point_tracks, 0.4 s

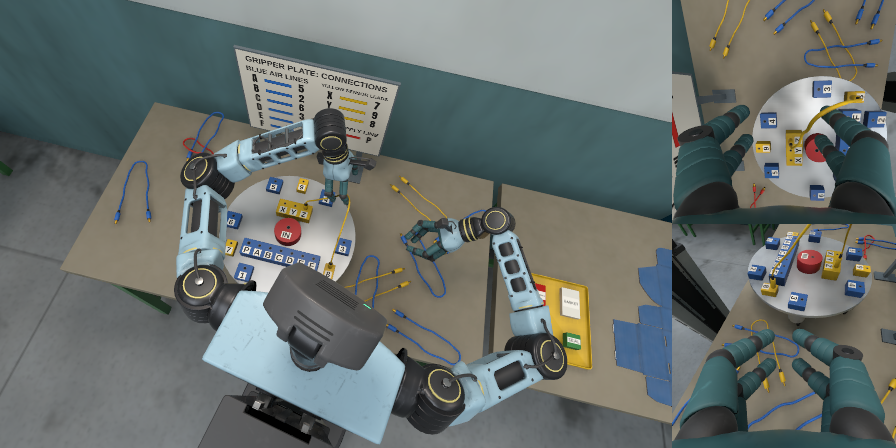R 209 54 1022, -81 26 52, -3 -91 42, 18, tips 19 -17 131, 19 17 131, -19 17 131, -19 -17 131. L 21 -103 991, 15 42 90, -27 89 -37, 73, tips 19 45 131, 19 -44 131, -19 -44 131, -19 44 131. Base. Camera 1939, 7 -41 -91
0: (456.4, 231.8, 0.960)
1: (413.5, 249.6, 1.014)
2: (412.0, 236.6, 1.030)
3: (0.019, -0.017, 0.131)
4: (0.019, 0.017, 0.131)
5: (-0.019, 0.017, 0.131)
6: (-0.019, -0.017, 0.131)
10: (336.1, 157.0, 0.883)
11: (338.2, 198.8, 0.974)
12: (347.4, 168.5, 1.008)
13: (0.019, 0.045, 0.131)
14: (0.019, -0.044, 0.131)
15: (-0.019, -0.044, 0.131)
16: (-0.019, 0.044, 0.131)
base: (0.000, 0.000, 0.000)

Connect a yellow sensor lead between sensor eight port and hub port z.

0: (455.6, 231.4, 0.959)
1: (412.8, 249.2, 1.014)
2: (411.3, 236.2, 1.030)
10: (335.6, 143.5, 0.832)
11: (336.4, 189.8, 0.920)
12: (345.8, 159.2, 0.957)
13: (0.019, 0.044, 0.131)
16: (-0.019, 0.045, 0.131)
base: (0.000, 0.000, 0.001)
